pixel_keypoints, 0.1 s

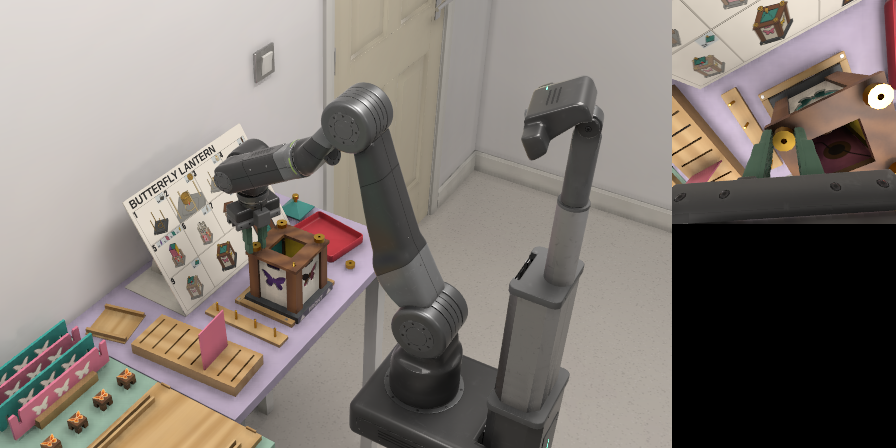R -181 47 1993, -1 81 59, 81 -34 48, 24. Base. Camera 1378, 1 -81 -59

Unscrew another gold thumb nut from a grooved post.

R417464500417533501421525498 B500500500
